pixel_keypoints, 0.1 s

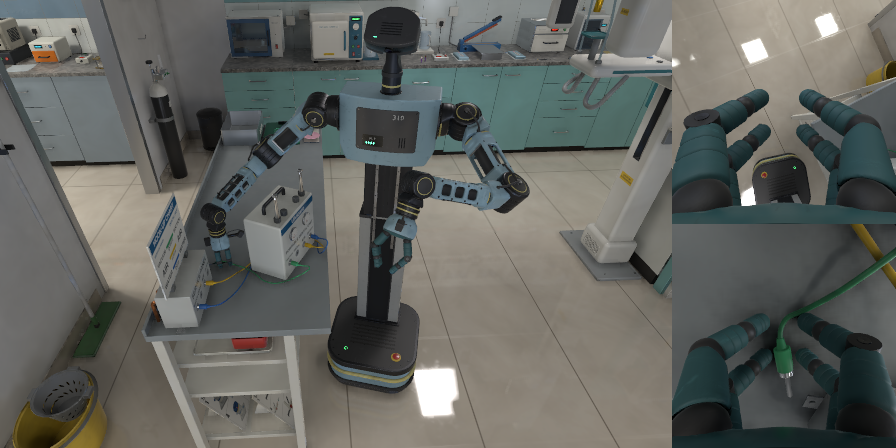R -427 141 1592, 2 80 60, 32 57 -76, 23, tips 19 -20 131, 19 19 131, -19 19 131, -19 -19 131. L 131 105 1074, -35 93 12, -91 -36 21, 25, tips 19 21 131, 19 -21 131, -19 -21 131, -19 20 132. Base. Camera 1928, -1 -80 -60

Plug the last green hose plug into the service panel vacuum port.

R383518501388547504389561498t500500500i500500500m500501501r500500500 L566495500541554500557564500r500500500 B500500500
